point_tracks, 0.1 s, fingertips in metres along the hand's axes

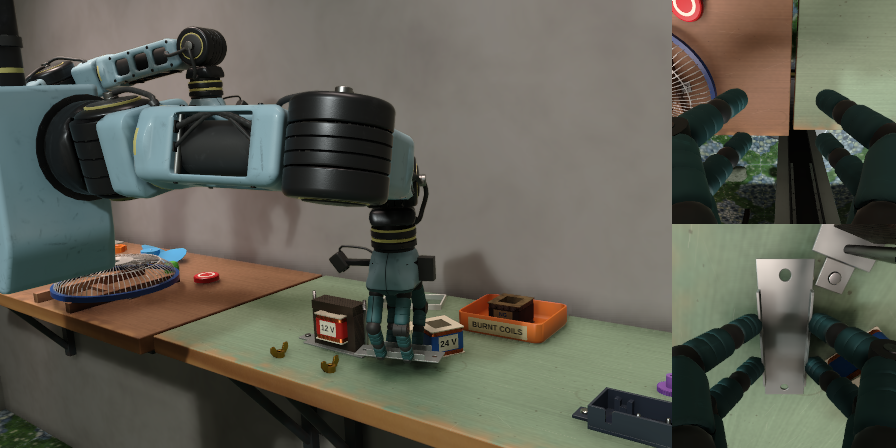R 85 162 920, 6 98 18, 37 -19 91, 30, tips 19 -22 131, 19 24 131, -19 24 131, -19 -23 131. L -220 -91 1225, 6 98 18, 75 7 -65, 46, tips 19 30 131, 19 -33 132, -19 -33 132, -19 33 132. Base. Camera 367, -6 -98 -18
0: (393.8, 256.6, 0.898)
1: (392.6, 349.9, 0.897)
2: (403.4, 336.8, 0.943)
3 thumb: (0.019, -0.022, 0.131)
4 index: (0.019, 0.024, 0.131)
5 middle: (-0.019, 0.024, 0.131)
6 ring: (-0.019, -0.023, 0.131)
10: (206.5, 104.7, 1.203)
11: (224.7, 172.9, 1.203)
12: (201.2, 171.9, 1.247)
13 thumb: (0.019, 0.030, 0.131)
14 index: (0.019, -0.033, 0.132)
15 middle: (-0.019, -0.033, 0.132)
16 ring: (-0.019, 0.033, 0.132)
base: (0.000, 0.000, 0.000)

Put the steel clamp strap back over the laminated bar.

0: (393.7, 256.5, 0.898)
1: (394.1, 347.9, 0.903)
2: (401.8, 338.5, 0.936)
3 thumb: (0.019, -0.010, 0.126)
4 index: (0.019, 0.004, 0.125)
5 middle: (-0.019, 0.003, 0.124)
6 ring: (-0.019, -0.002, 0.124)
10: (206.2, 104.8, 1.203)
11: (222.5, 172.9, 1.207)
12: (202.9, 172.1, 1.243)
13 thumb: (0.019, 0.024, 0.131)
14 index: (0.019, -0.028, 0.132)
15 middle: (-0.019, -0.028, 0.132)
16 ring: (-0.019, 0.028, 0.132)
